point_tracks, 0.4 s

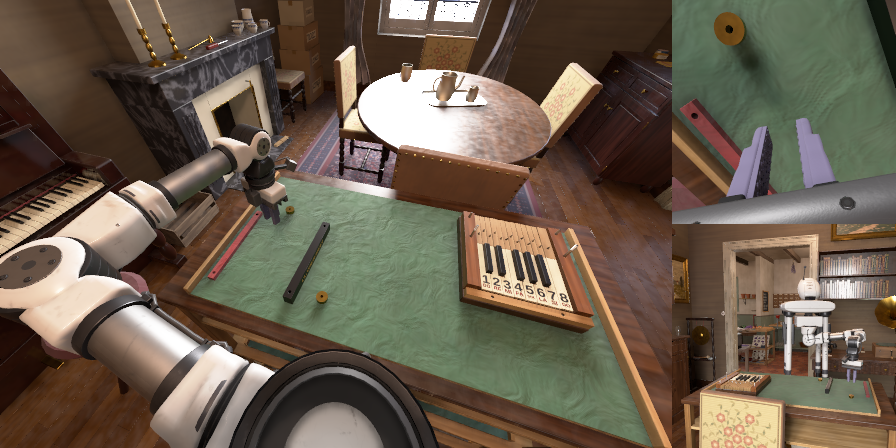R -178 -19 678, 0 68 73, 81 43 -40, 23. Base. Head -1 47. Camera 573, 0 -68 -74
0: (261.1, 181.2, 0.590)
1: (265.5, 212.8, 0.687)
2: (276.4, 219.4, 0.669)
base: (0.000, 0.000, 0.000)
head: (-0.018, 0.829)

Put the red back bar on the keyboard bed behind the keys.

0: (229.9, 176.8, 0.601)
1: (236.4, 210.0, 0.694)
2: (249.7, 213.6, 0.684)
head: (-0.015, 0.827)
